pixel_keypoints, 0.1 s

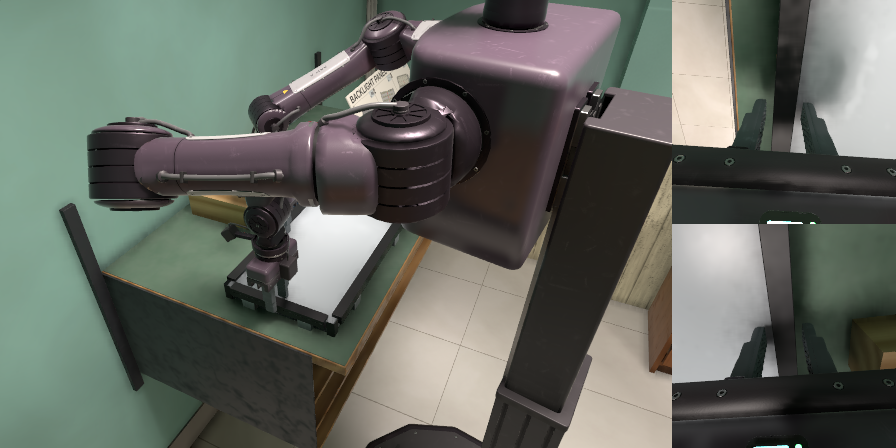R -138 5 1189, 1 81 59, -90 -25 36, 35. L -118 150 992, 1 81 59, 44 -53 72, 35. Base. Camera 755, -1 -81 -59

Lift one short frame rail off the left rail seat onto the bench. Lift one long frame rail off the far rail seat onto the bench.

R438438500452506500432497500 L435541500448597500433623500 B500500500
